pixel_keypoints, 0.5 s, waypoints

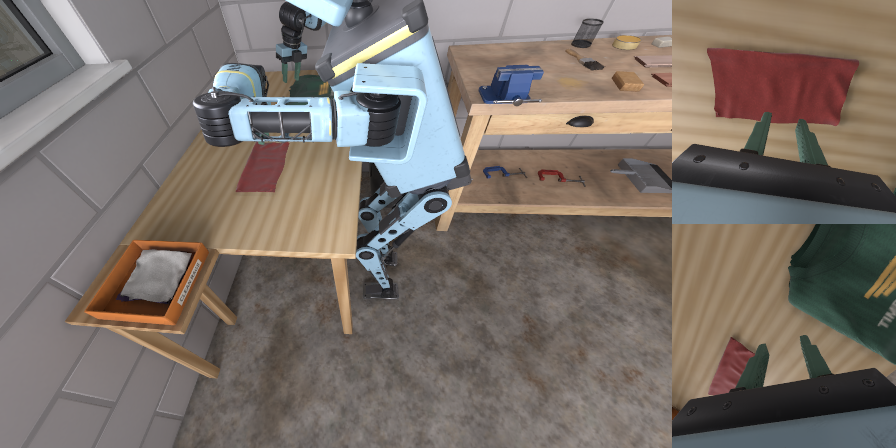R -182 -590 1130, -15 60 78, 78 -42 47, 44. L -259 -310 1003, -3 62 78, 23 -76 61, 35. Base. Camera 1481, -8 -63 -77

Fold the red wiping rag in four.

R455232500448283500461279500 L428326646435363629431374631 B500500500
